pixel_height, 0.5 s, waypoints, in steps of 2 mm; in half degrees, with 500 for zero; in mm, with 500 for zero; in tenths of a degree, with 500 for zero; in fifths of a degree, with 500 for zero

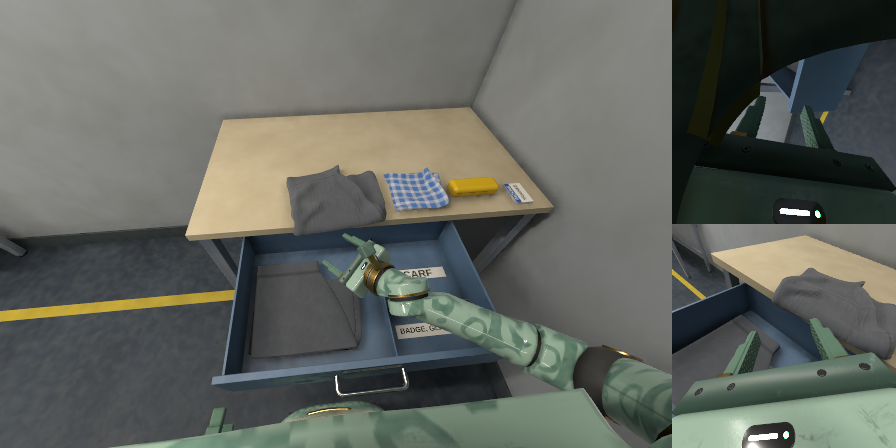R 5 528 333, -61 37 69, 60 -34 72, 70. L -198 567 1, -9 37 93, 1 93 -37, 50. Base. Head -6 52. Camera 1388, 0 78 62, 100 0 0

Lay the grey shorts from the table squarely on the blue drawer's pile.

R371239432558513417500 L221424410 B500500500
